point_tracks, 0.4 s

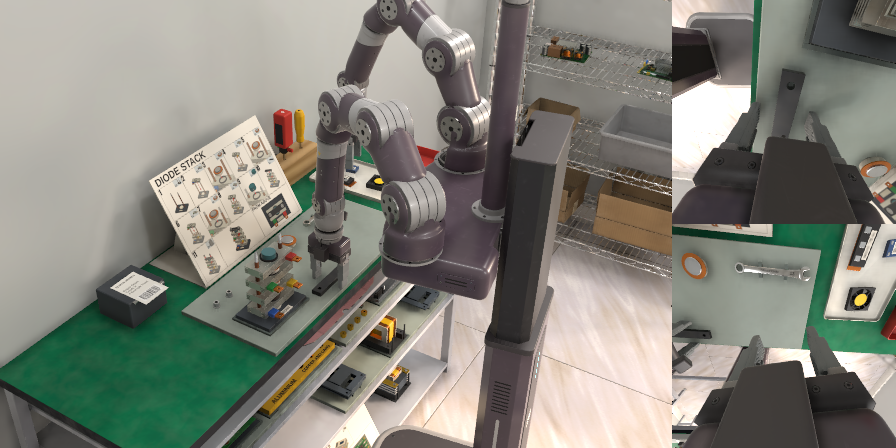R 42 -176 2302, 0 83 56, 30 -53 79, 63. L -15 133 2152, 1 83 55, -84 -29 45, 66. Base. Camera 1324, 0 -83 -55
0: (351.5, 116.3, 2.235)
1: (346.4, 164.3, 2.269)
2: (355.3, 149.7, 2.335)
10: (328.1, 236.5, 2.086)
11: (314.4, 271.1, 2.171)
12: (343.4, 282.0, 2.132)
base: (0.000, 0.000, 0.000)

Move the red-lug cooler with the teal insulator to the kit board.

0: (351.4, 116.3, 2.235)
1: (346.3, 164.3, 2.269)
2: (355.3, 149.7, 2.335)
10: (324.2, 216.2, 2.047)
11: (310.4, 252.2, 2.132)
12: (339.9, 263.0, 2.094)
